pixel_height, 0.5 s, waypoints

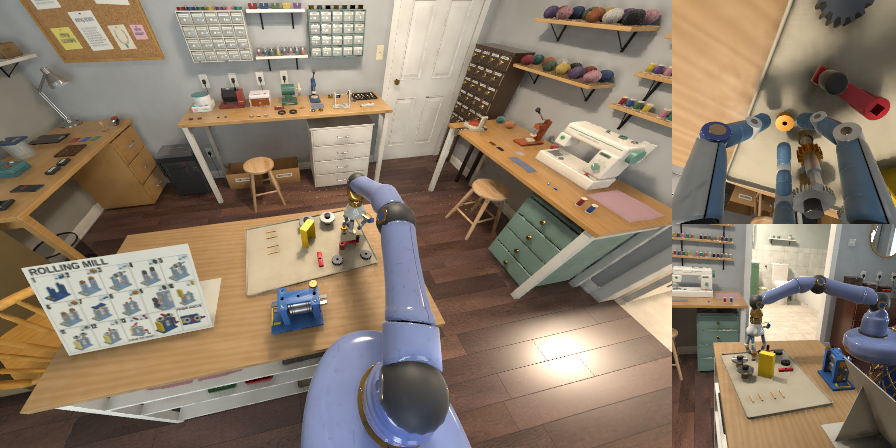R 80 745 698, 0 100 0, -98 0 -20, 36, tips 0 -26 147, 22 13 147, -23 13 146. Base. Camera 784, 0 72 70, 100 0 0

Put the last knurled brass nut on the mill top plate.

R352230018500500500499t500501500i498500500m501499500 B500500500
